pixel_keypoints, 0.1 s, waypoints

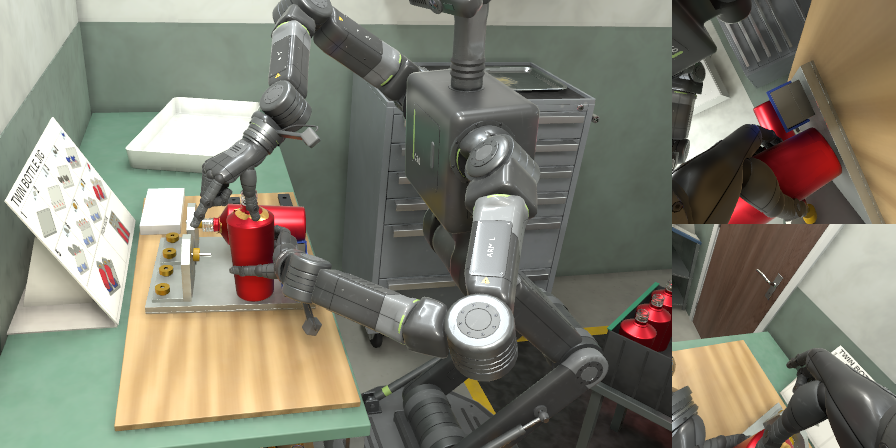R -192 -10 1164, -19 93 33, -74 9 -67, 76, tips 17 -16 121, 16 105 124, 6 44 74, -10 40 66, -22 39 59. L -161 68 1289, -85 2 52, -48 35 -80, 70, tips 15 1 125, 21 -85 126, 4 -84 127, -13 -84 123, -28 -90 108. Base. Camera 762, 5 -89 -46

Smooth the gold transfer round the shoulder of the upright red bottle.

R391391502401487498362493505t495510503i499500500m500500500r500500500l500500499 L467553500405564505427541496t500460497i499523497m500512498r501507499l500506502 B500500500
